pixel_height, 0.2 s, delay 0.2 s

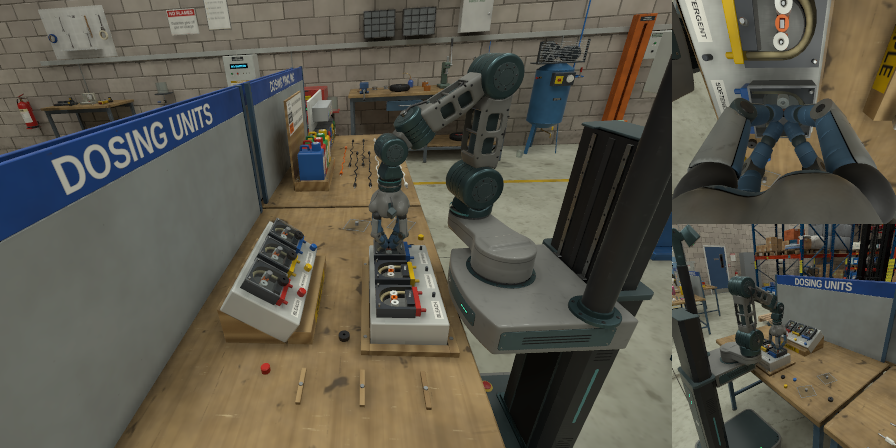R 122 489 816, 0 100 1, -64 0 76, 8, tips 0 -15 157, 14 0 157, 0 12 157, -14 0 157. Base. Camera 612, -2 46 89, 100 5 0

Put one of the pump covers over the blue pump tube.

R387240124500501500510t500495500i505500500m500504500r495500500 B500500500
